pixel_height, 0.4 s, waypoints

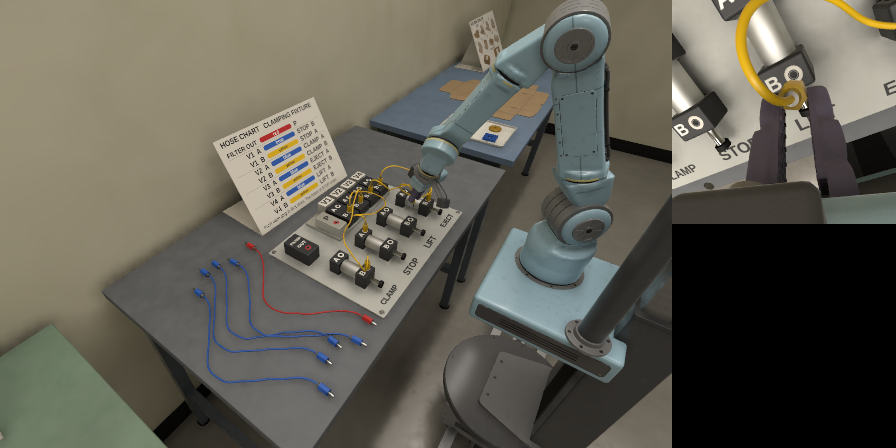R 212 614 842, -21 95 23, 79 3 61, 14. Base. Camera 747, -1 64 76, 100 1 0

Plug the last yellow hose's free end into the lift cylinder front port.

R412204111516517509486 B500501500
